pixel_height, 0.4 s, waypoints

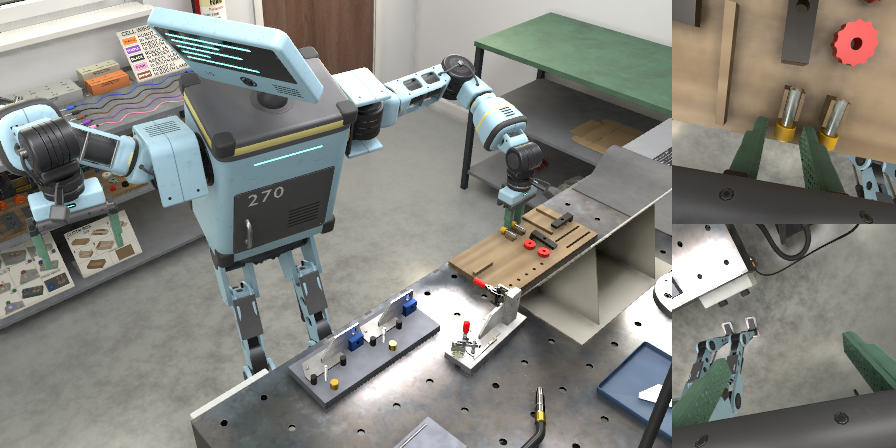R -451 700 884, 0 100 0, -88 0 -48, 110. L 472 1089 1469, 0 100 0, -77 0 -64, 32. Base. Camera 1125, -1 59 80, 100 2 0

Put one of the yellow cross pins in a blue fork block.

R082249425 L512222035500500500468 B500500500
